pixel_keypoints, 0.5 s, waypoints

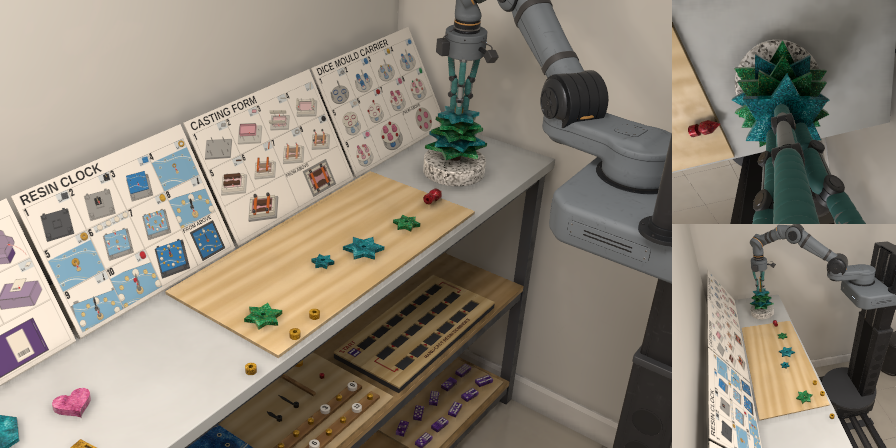R 311 -297 2194, -2 85 52, 17 -51 84, 20. Base. Camera 1075, 1 -85 -52

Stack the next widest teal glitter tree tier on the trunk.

R626250498621328489623307507 B500500500
